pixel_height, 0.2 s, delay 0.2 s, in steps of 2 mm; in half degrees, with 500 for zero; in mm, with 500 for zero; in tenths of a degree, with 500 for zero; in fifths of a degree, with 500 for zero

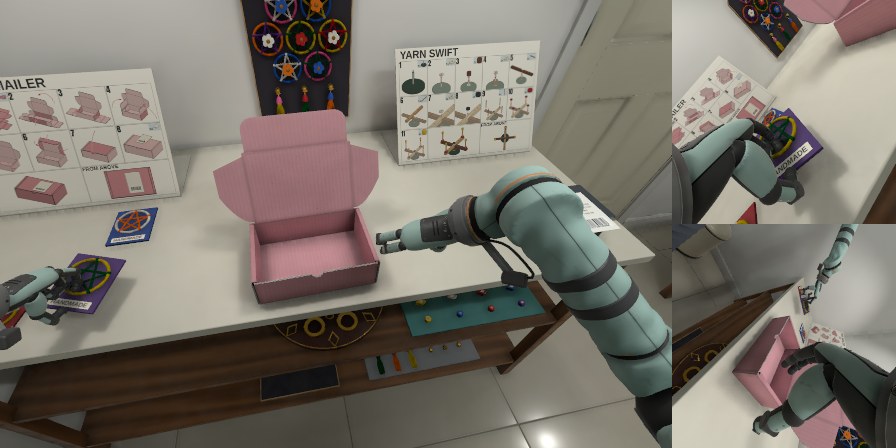R 121 398 334, -1 86 50, -100 0 -2, 70, tips 12 -2 104, 18 81 106, 3 80 105. L -457 485 280, 1 99 11, -7 11 -99, 15, tips 14 -22 91, 14 -61 91, 5 -38 53. Base. Head 0 35. Camera 1318, 0 72 70, 100 0 0

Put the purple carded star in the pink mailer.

R408246460500500500499t500500500i500500500m500500500 L107294428500529499485t502487494i502511496m500500500 B500500500
